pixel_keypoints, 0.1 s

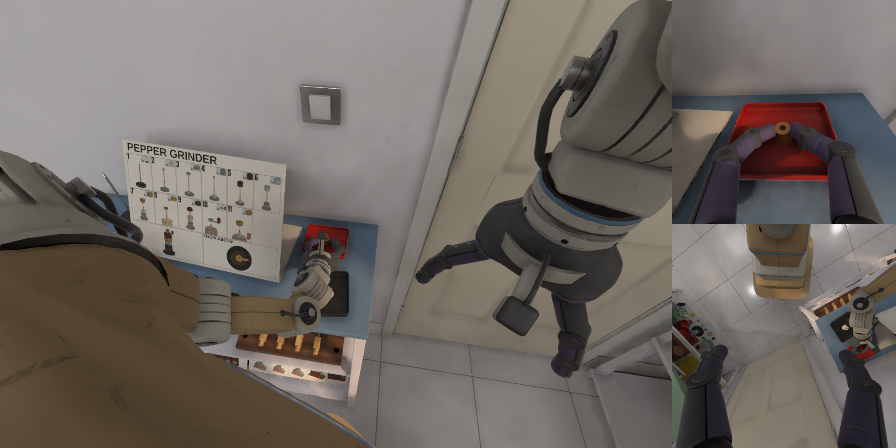R 155 93 325, 0 66 76, -75 -50 43, 126, tips 0 -74 146, 0 74 147. L -26 46 876, 11 -40 91, 99 9 -8, 13, tips 0 13 146, 0 -16 146. Base. Head 41 49. Camera 712, 0 -65 -76

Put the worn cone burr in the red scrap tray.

R708527500725706500588573500 L483556500493524501486523500t500499500i500501500
